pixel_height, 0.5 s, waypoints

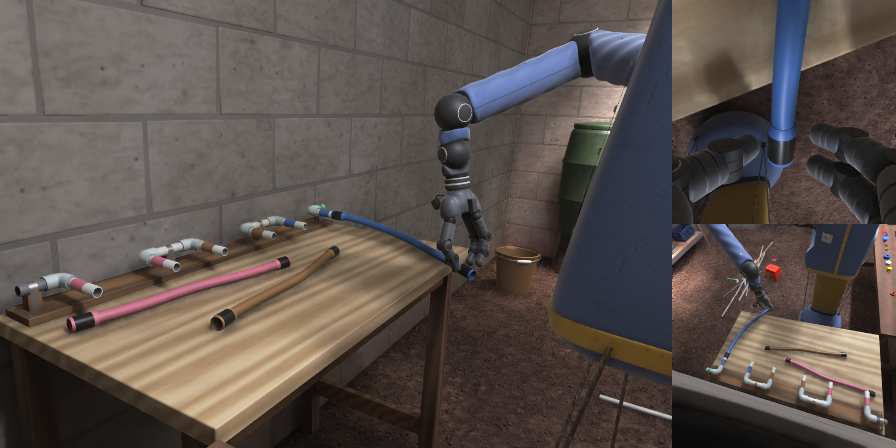R 330 368 1184, 16 98 -12, 83 -7 55, 42, tips 0 -33 176, 15 31 178, -15 32 178. Base. Camera 395, 1 24 97, 100 -4 0

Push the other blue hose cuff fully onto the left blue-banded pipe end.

R464267009499501500484t500509500i500492500m500491500 B500500500
